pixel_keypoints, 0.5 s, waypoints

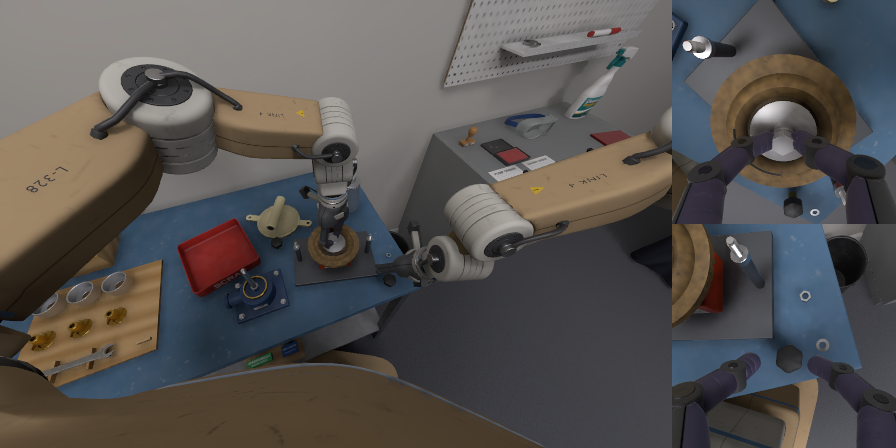R 143 112 557, -14 27 95, 99 1 14, 39, tips 0 -28 146, 0 28 146. L -7 35 593, 0 60 80, 52 -68 51, 10, tips 0 13 146, 0 -14 146. Base. Head 7 53. Camera 604, 0 -60 -80

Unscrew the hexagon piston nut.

R581560500545567499570566501t500501500i500500500 L496473498494515495498523504t500473485i500537477
